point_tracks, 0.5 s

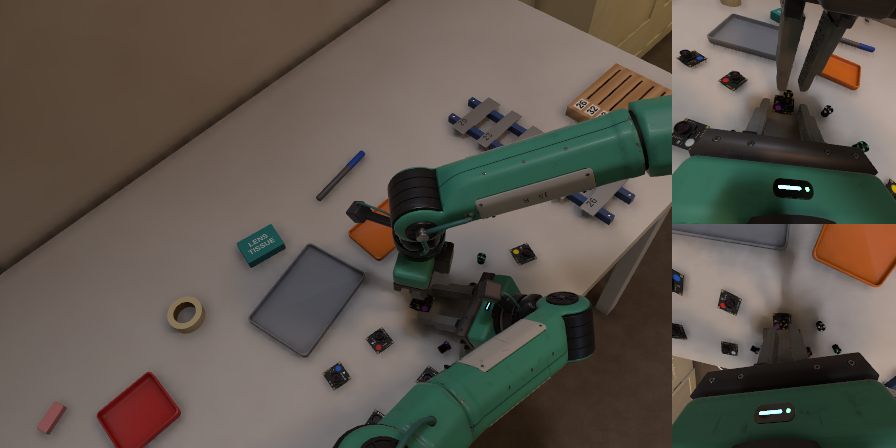R 128 92 908, 13 56 82, 30 -81 50, 17. L 152 124 929, -71 -5 71, 48 -76 43, 42. Camera 870, -13 -55 -82
0: (418.2, 241.6, 0.809)
1: (416.5, 294.4, 0.899)
2: (422.2, 273.2, 0.917)
10: (502.6, 315.3, 0.845)
11: (440.8, 286.9, 0.943)
12: (424.4, 319.7, 0.916)

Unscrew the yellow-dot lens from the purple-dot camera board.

0: (418.1, 242.6, 0.811)
1: (416.0, 295.1, 0.901)
2: (422.5, 274.1, 0.919)
10: (502.3, 315.3, 0.845)
11: (437.8, 292.5, 0.938)
12: (426.9, 314.1, 0.921)
